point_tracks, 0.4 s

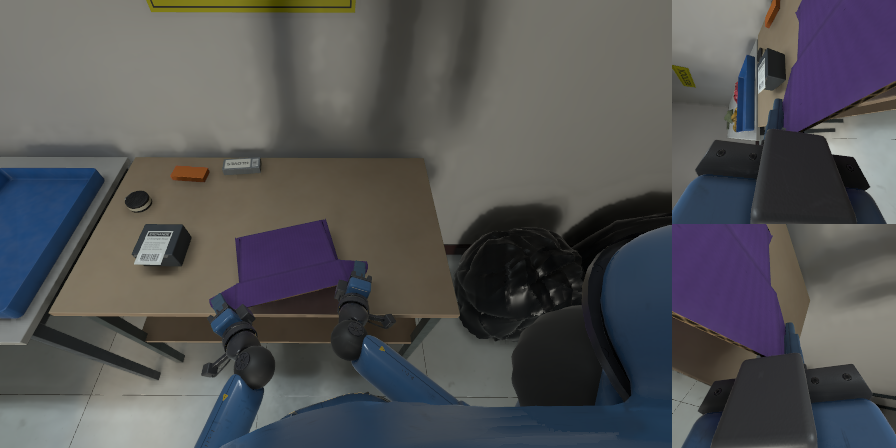R 59 114 794, 14 -51 85, 25 -81 -53, 7. L -280 188 741, -57 -36 74, 39 67 63, 7. Base. Camera 848, 0 -58 -81
0: (353.5, 300.8, 0.692)
1: (356.4, 270.9, 0.801)
2: (359.4, 263.3, 0.787)
10: (235.5, 332.1, 0.652)
11: (222.4, 303.9, 0.749)
12: (215.5, 298.2, 0.732)
base: (0.000, 0.000, 0.000)

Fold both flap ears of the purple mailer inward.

0: (354.4, 307.1, 0.709)
1: (353.8, 276.7, 0.818)
2: (358.0, 271.8, 0.808)
10: (238.8, 338.0, 0.670)
11: (228.3, 308.0, 0.769)
12: (221.4, 305.5, 0.756)
